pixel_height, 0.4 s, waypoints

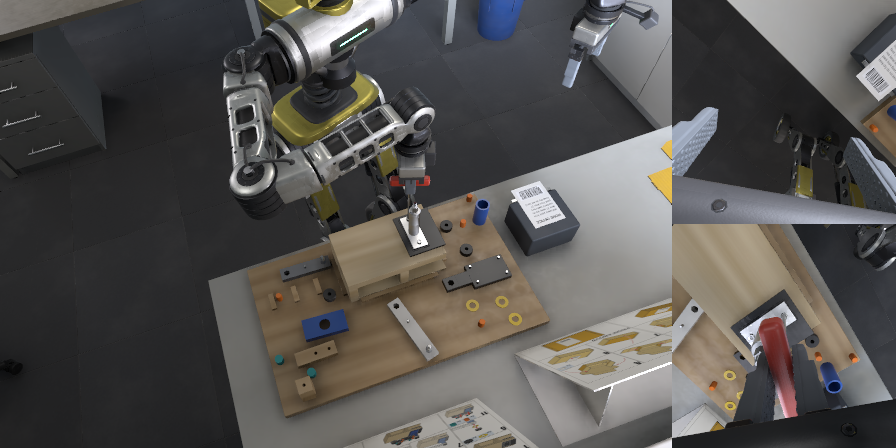R 64 852 626, 0 100 0, 6 0 100, 16. L 448 799 875, 0 100 -1, -66 0 -75, 110. Base. Camera 1109, -9 84 53, 99 10 0

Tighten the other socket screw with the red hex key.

R409184254500501500495 B500500500
